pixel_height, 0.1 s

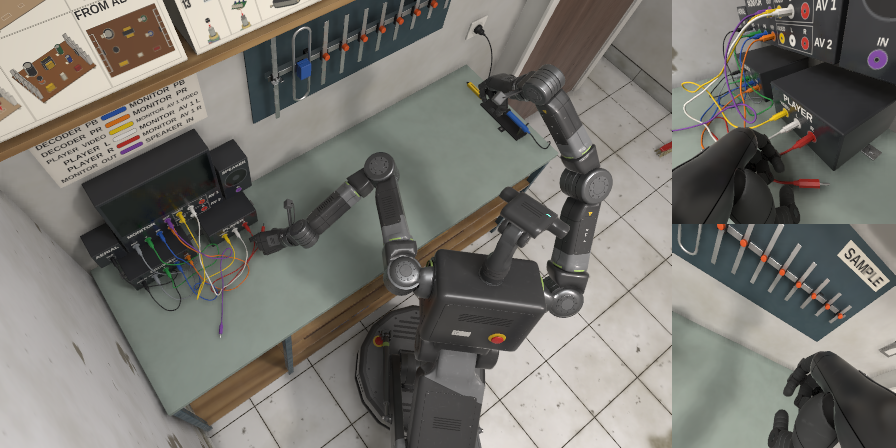R 482 1075 903, 0 100 0, -40 0 92, 8, tips 18 31 106, 18 64 108, 7 43 74, -10 40 66, -22 39 60. L -145 1574 732, -17 87 46, 94 0 35, 7, tips 18 -31 106, 18 -63 108, 6 -43 74, -10 -40 66, -22 -39 60. Base. Camera 1604, 6 89 45, 100 -6 0

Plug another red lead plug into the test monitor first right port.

R487107529500500500501t500500500i500500500m500500500r500500500l500500500 L262232018501501501499t500500500i500500500m500500500r500500500l500500500 B500500500
